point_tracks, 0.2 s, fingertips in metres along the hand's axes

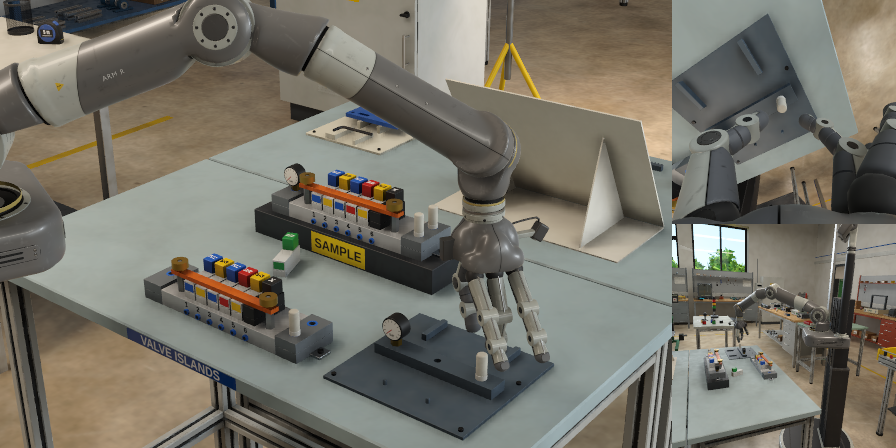R 215 153 1637, 4 93 36, 31 33 -89, 41, tips 0 -33 175, 30 125 157, 0 31 178, -30 124 157. Base. Camera 938, -2 -91 -42
0: (482.3, 251.7, 1.594)
1: (473.1, 318.9, 1.664)
2: (490.9, 336.2, 1.610)
3 thumb: (0.000, -0.033, 0.175)
4 index: (0.030, 0.125, 0.157)
5 middle: (0.000, 0.031, 0.178)
6 ring: (-0.030, 0.124, 0.157)
base: (0.000, 0.000, 0.000)

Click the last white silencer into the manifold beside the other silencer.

0: (482.4, 262.2, 1.602)
1: (474.3, 329.8, 1.668)
2: (489.8, 345.0, 1.621)
3 thumb: (0.000, -0.029, 0.175)
5 middle: (0.000, 0.027, 0.178)
6 ring: (-0.030, 0.124, 0.158)
